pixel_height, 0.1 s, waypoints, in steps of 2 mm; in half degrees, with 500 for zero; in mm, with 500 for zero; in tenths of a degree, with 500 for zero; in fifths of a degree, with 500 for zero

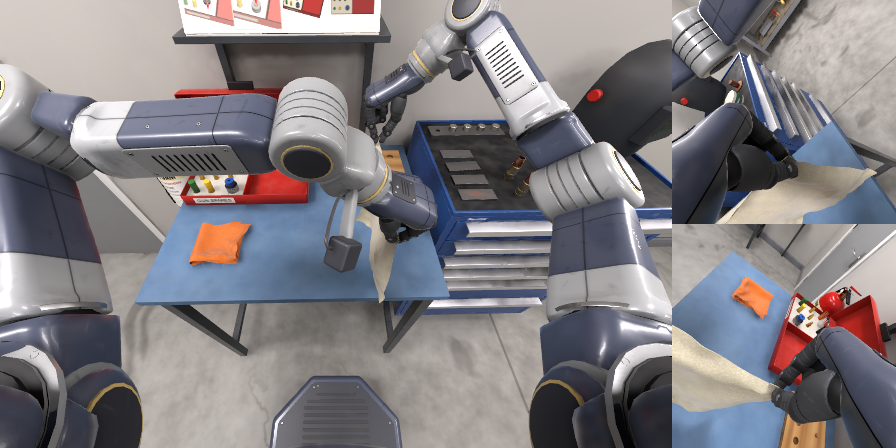R 92 307 475, -1 100 0, -100 -1 5, 0, tips 13 41 124, 16 52 126, 6 45 63, -10 43 56, -22 42 51. L 96 328 228, 3 98 21, -100 3 1, 0, tips 15 -42 126, 16 -54 126, 7 -45 63, -10 -43 56, -22 -42 51. Base. Head 0 52. Camera 1470, 0 79 61, 100 0 0

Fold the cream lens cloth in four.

R380138579500501498501t503511496i502488495m500499500r500499500l501499501 L398235574495497502500t501485495i503516494m500500500r500500500l500500500 B499500500 E499500
